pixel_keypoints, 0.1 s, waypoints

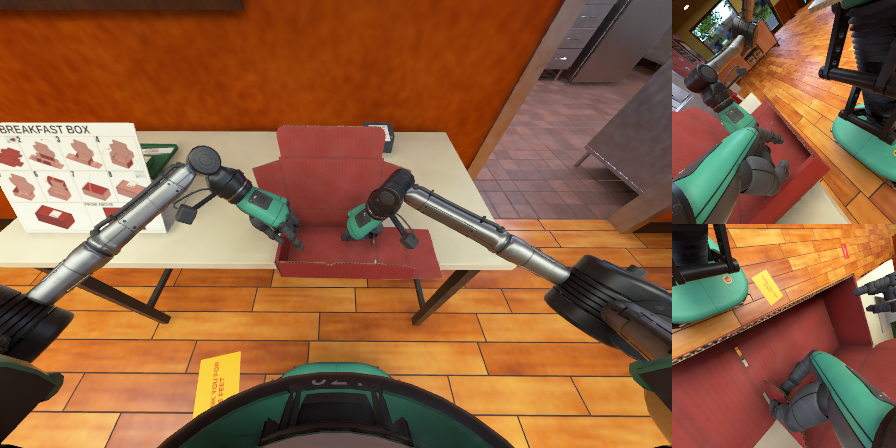R 94 31 629, 34 23 91, -88 41 23, 25, tips 20 31 124, 18 44 123, 2 98 124, -10 43 56, -22 42 51. L -138 37 533, 1 62 78, -98 -16 14, 4, tips 17 -56 117, 21 -106 124, 6 -44 74, -13 -67 122, -21 -39 59. Base. Head 0 48. Camera 1348, 0 -62 -79

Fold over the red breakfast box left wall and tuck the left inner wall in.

R521506517538516514528523509t500528488i503481490m501509500r500499500l501499502 L438449531446504522452503528t499500500i500500501m500500500r500500500 B500500500 E502500
